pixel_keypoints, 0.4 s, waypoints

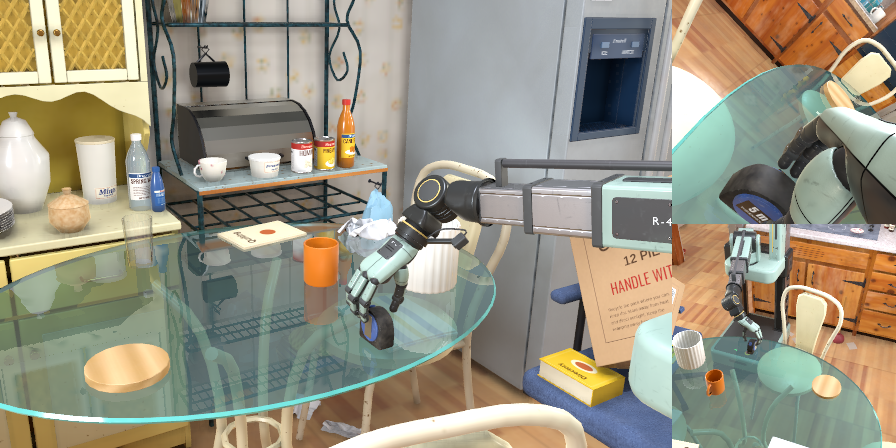R 79 159 1225, -11 89 44, -84 16 -52, 53, tips 15 12 125, 21 81 126, 4 80 125, -12 81 122. Camera 592, 1 -95 -31

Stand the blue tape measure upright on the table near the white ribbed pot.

R551560505555638503528649507t500507500i500494500m500495499r500496500
